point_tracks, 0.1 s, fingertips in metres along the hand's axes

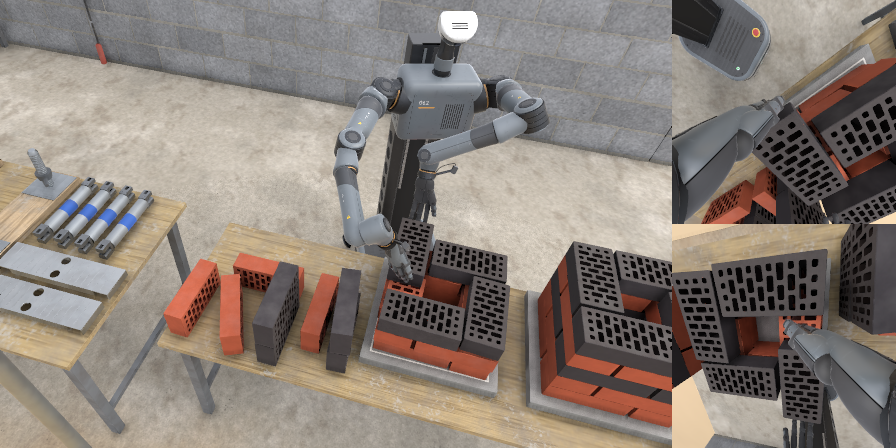R 254 88 1462, 82 -11 56, -24 83 51, 28, tips 58 103 74, 33 143 96, 6 153 101, -22 143 97. L 310 -26 1667, -22 90 -38, -3 -39 -92, 28, tips 58 -103 74, 33 -143 97, 6 -153 101, -22 -145 97. Base. Camera 1455, 5 -69 -72
0: (387.5, 257.2, 1.394)
1: (419.1, 245.1, 1.450)
2: (414.0, 257.4, 1.474)
3 thumb: (0.058, 0.103, 0.074)
4 index: (0.033, 0.143, 0.096)
5 middle: (0.006, 0.153, 0.101)
6 ring: (-0.022, 0.143, 0.097)
10: (427.3, 186.4, 1.712)
11: (423.2, 213.0, 1.645)
12: (421.3, 218.5, 1.689)
13 thumb: (0.058, -0.103, 0.074)
14 index: (0.033, -0.143, 0.097)
15 middle: (0.006, -0.153, 0.101)
16 ring: (-0.022, -0.145, 0.097)
base: (0.000, 0.000, 0.000)

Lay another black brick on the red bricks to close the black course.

0: (387.9, 256.8, 1.392)
1: (419.6, 244.6, 1.448)
2: (414.5, 257.0, 1.472)
6 ring: (-0.022, 0.144, 0.097)
10: (427.0, 189.5, 1.701)
11: (422.2, 215.8, 1.632)
12: (420.5, 221.6, 1.676)
14 index: (0.033, -0.142, 0.097)
16 ring: (-0.022, -0.144, 0.097)
